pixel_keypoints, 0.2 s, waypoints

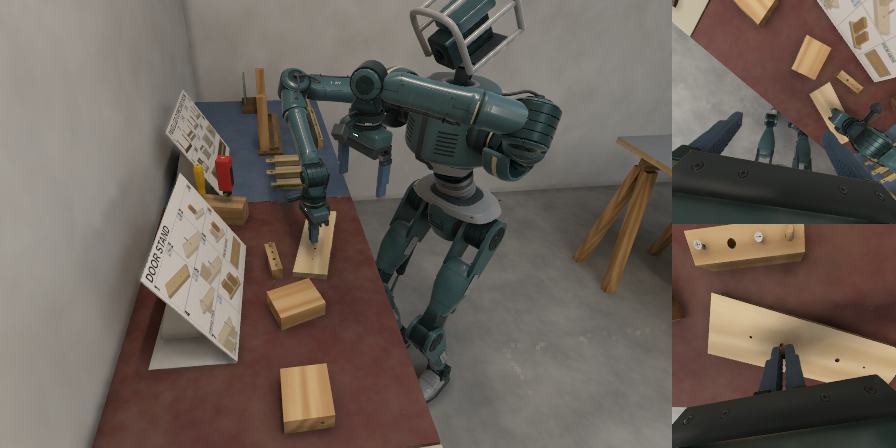R -67 41 1264, -4 82 58, -42 -54 73, 6. L 54 -96 910, -3 82 58, -62 -47 63, 110. Base. Camera 822, 3 -82 -58

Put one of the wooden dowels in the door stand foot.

R478471501478525503476519498 L528352500 B500500500
